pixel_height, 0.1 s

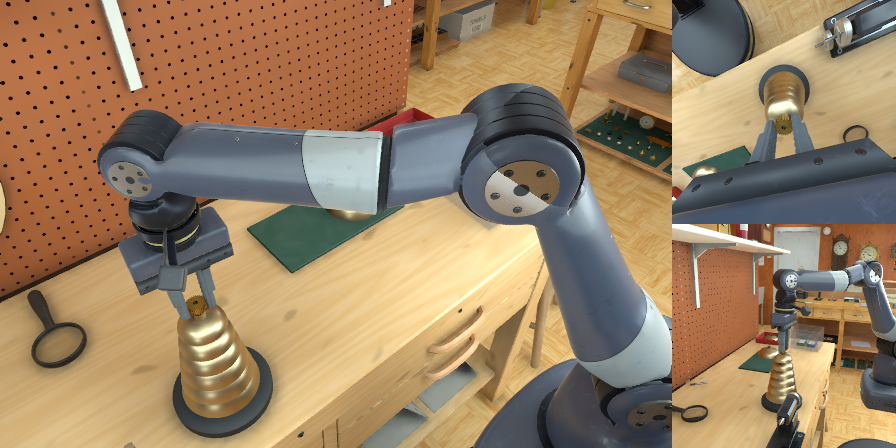R -188 499 406, 0 100 1, -84 0 -54, 24. Base. Camera 715, -2 67 74, 100 2 0

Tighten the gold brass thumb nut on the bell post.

R194302217499554501492
